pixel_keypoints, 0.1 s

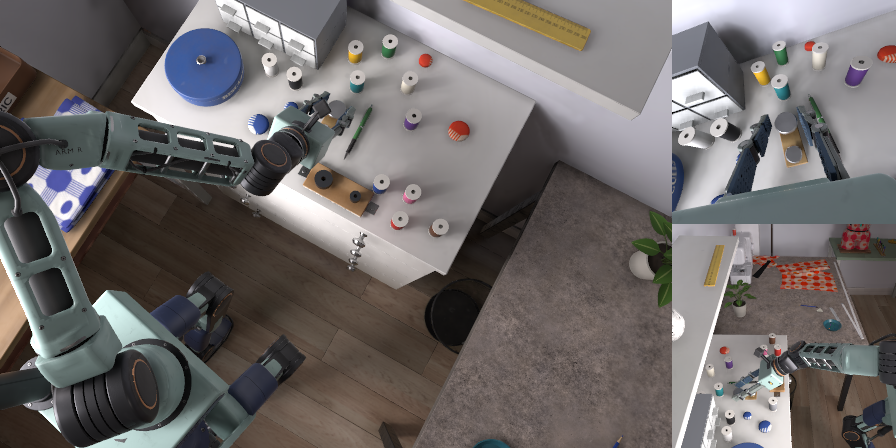R -3 -229 1007, 39 -51 77, 85 52 -9, 48. Camera 1851, 0 -18 -98

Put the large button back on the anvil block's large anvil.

R472360499488318499508335500
